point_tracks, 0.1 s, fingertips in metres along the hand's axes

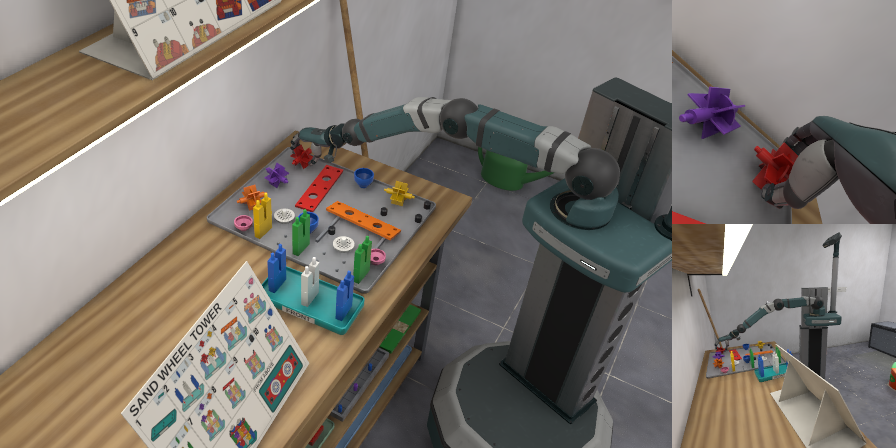R -99 -208 2182, -29 55 79, -75 -64 17, 43, tips 15 16 124, 21 77 125, 4 71 125. Base. Camera 1332, 3 -75 -66
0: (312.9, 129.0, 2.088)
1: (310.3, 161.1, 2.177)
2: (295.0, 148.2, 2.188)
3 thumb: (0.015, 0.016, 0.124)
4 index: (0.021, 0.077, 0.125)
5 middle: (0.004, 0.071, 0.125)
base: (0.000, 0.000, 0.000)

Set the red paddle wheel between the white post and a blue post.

0: (312.9, 129.0, 2.088)
1: (308.2, 159.3, 2.178)
2: (297.0, 149.9, 2.186)
3 thumb: (0.016, 0.034, 0.121)
4 index: (0.020, 0.066, 0.124)
5 middle: (0.004, 0.067, 0.124)
